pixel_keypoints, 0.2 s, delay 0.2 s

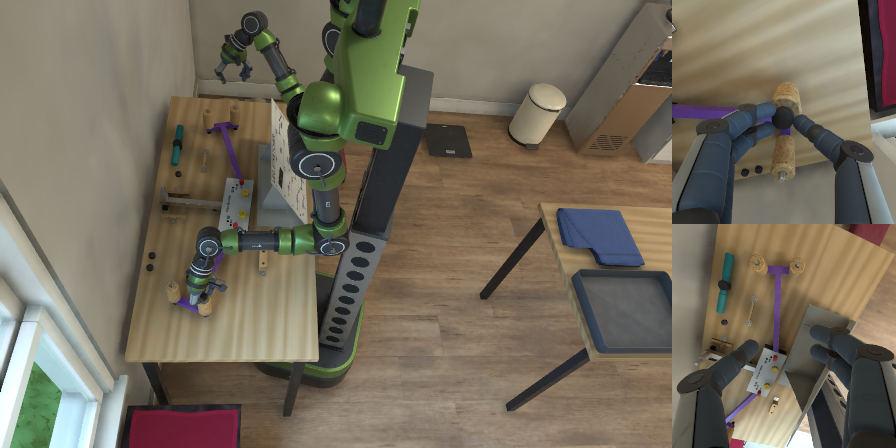R -365 -520 1858, -18 48 86, 87 -32 36, 53, tips 0 -36 145, 12 35 147, -12 35 146. L -412 221 1621, -12 52 85, -41 75 -52, 18, tips 0 19 145, 12 -17 146, -12 -17 146. Base. Camera 2446, 15 -57 -81

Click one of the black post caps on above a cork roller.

R398243500387284499408277501t500501500i500500500m500501500 L364576499363612494372594499t500500500i500498500m500498500 B500500500
